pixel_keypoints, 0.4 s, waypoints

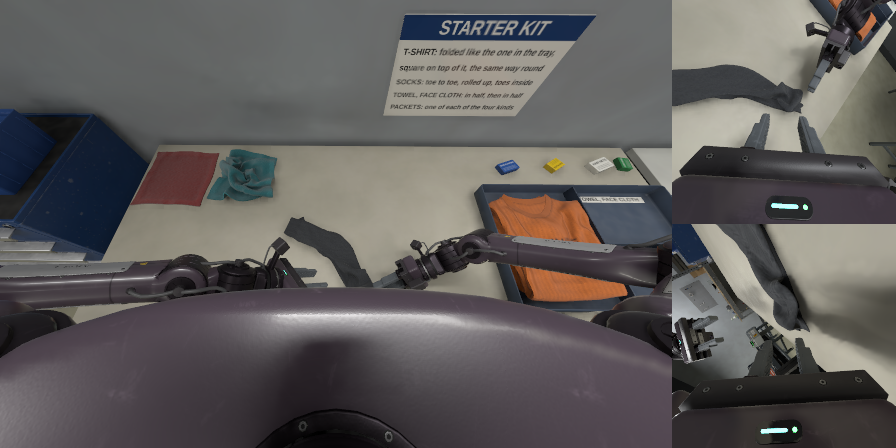R 127 183 637, -84 47 25, 51 58 63, 32. L -48 140 563, 67 14 73, 58 51 -63, 40. Base. Head 0 63. Camera 714, 0 -45 -89

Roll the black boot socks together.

R589566479545590470552596495 L439585500 B500500500 E500500
